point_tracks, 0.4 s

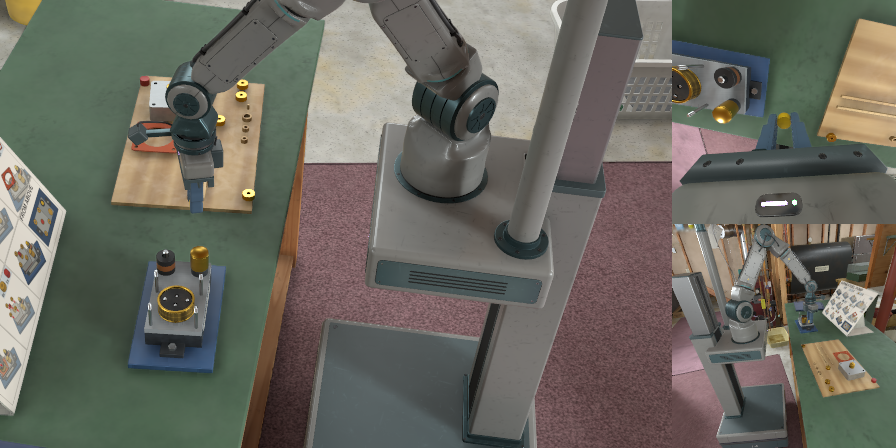R -234 -39 1727, -8 73 68, -24 -67 70, 19. Base. Camera 1286, 8 -73 -68
0: (192.9, 142.7, 1.645)
1: (195.9, 207.0, 1.713)
2: (192.4, 191.6, 1.740)
base: (0.000, 0.000, 0.000)

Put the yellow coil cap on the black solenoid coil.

0: (166.2, 169.9, 1.578)
1: (170.2, 235.2, 1.647)
2: (167.2, 219.9, 1.672)
